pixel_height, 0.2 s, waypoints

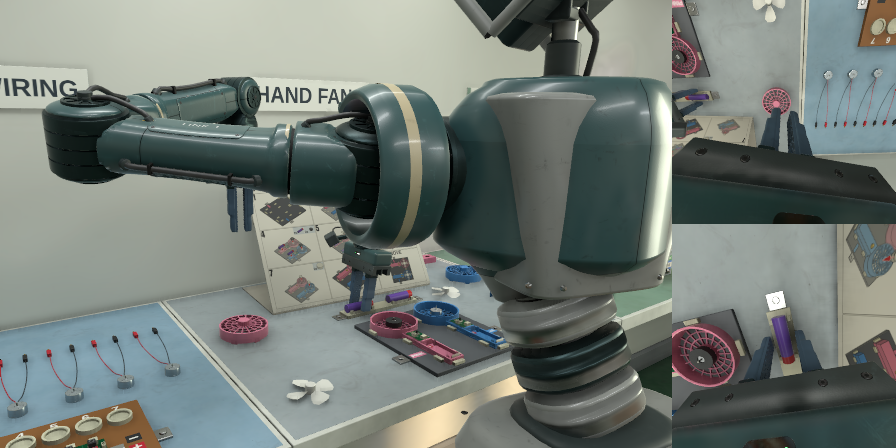R 55 393 1043, -12 99 -7, -55 0 84, 32. L -159 185 859, 0 100 1, -95 0 -31, 12. Base. Camera 417, 0 21 98, 100 -1 0

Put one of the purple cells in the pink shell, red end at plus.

R359301025500500500482 B500500500
